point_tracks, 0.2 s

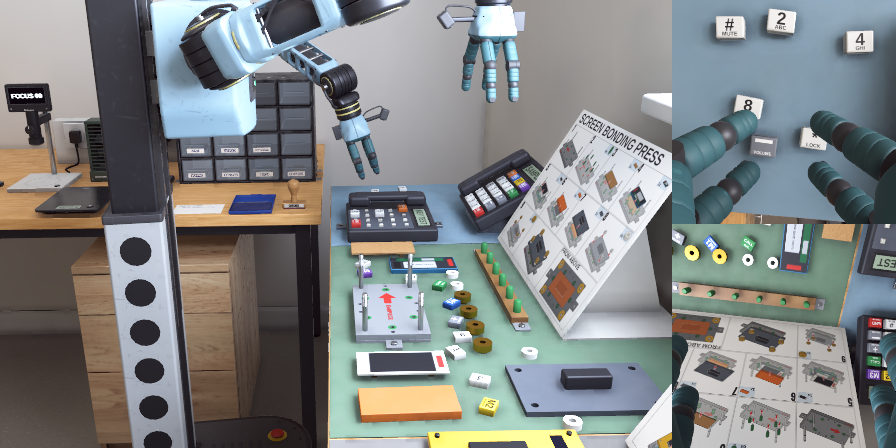R 256 -228 1170, 2 95 33, -13 -32 94, 112, tips 19 -66 131, 19 66 131, -19 66 131, -19 -66 131. L 75 -134 1685, 31 89 33, 10 31 -94, 31, tips 19 23 131, 19 -24 131, -19 -24 131, -19 24 131. Base. Camera 501, -2 -94 -33
0: (491.8, 12.7, 1.131)
1: (501.5, 93.0, 1.108)
2: (475.2, 82.1, 1.232)
3: (0.019, -0.066, 0.131)
4: (0.019, 0.066, 0.131)
5: (-0.019, 0.066, 0.131)
6: (-0.019, -0.066, 0.131)
10: (350.9, 121.0, 1.646)
11: (367.6, 170.1, 1.661)
12: (364.7, 165.1, 1.709)
13: (0.019, 0.023, 0.131)
14: (0.019, -0.024, 0.131)
15: (-0.019, -0.024, 0.131)
16: (-0.019, 0.024, 0.131)
base: (0.000, 0.000, 0.000)

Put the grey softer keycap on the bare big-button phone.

0: (492.4, 13.0, 1.130)
1: (502.1, 93.4, 1.108)
2: (475.7, 82.4, 1.231)
10: (351.2, 139.5, 1.682)
11: (366.6, 187.8, 1.694)
12: (366.5, 182.2, 1.742)
14: (0.019, -0.023, 0.131)
15: (-0.019, -0.023, 0.131)
16: (-0.019, 0.025, 0.132)
